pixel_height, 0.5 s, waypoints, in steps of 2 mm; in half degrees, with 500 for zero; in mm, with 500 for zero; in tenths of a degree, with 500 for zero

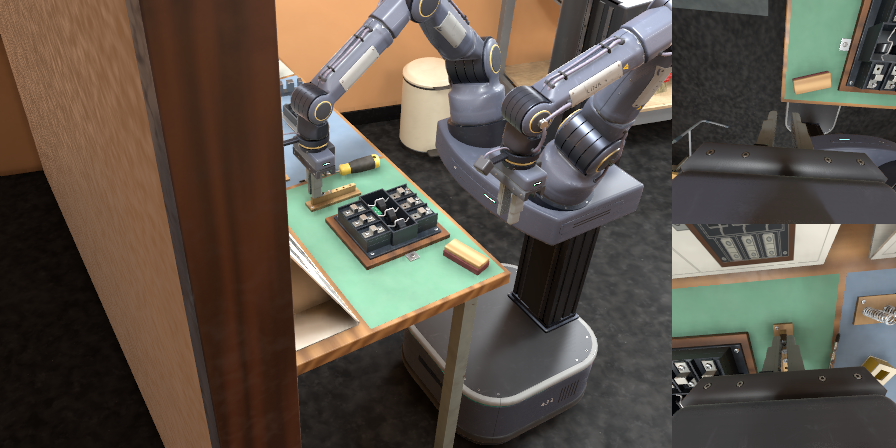R -52 1010 1321, 0 100 0, -49 0 87, 8. L 322 888 1090, 0 100 0, -47 0 88, 20. Base. Camera 1915, 0 64 77, 100 0 0

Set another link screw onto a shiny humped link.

R332174481500500500492 L508212513500501500500 B500500500
